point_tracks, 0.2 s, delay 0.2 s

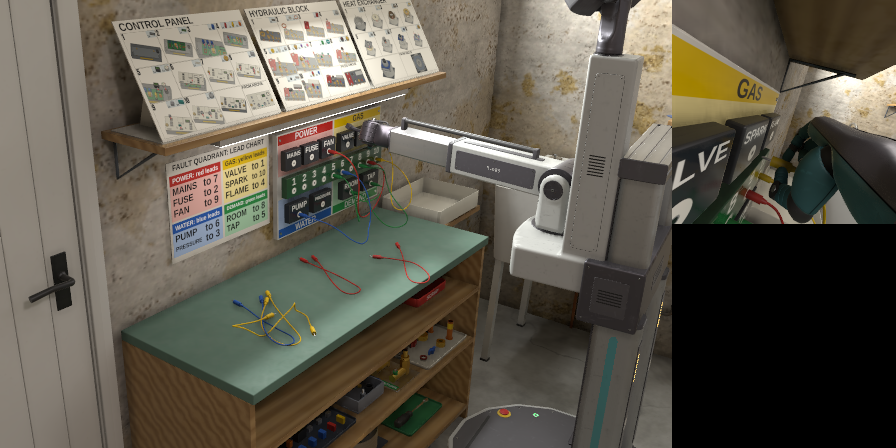R 139 -293 2673, -11 49 87, 53 -71 46, 0, tips 18 35 105, 19 58 104, 7 33 77, -8 30 69, -17 31 62. Base. Camera 1027, 2 -93 -37
0: (378.7, 122.5, 2.569)
1: (371.9, 144.2, 2.668)
2: (374.7, 140.6, 2.678)
3: (0.018, 0.035, 0.105)
4: (0.019, 0.058, 0.104)
5: (0.007, 0.033, 0.077)
6: (-0.008, 0.030, 0.069)
7: (-0.017, 0.031, 0.062)
base: (0.000, 0.000, 0.000)

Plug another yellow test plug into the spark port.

0: (374.0, 120.4, 2.576)
1: (368.7, 142.9, 2.674)
2: (371.6, 139.1, 2.683)
3: (0.018, 0.039, 0.103)
4: (0.020, 0.054, 0.102)
6: (-0.008, 0.030, 0.068)
7: (-0.016, 0.031, 0.062)
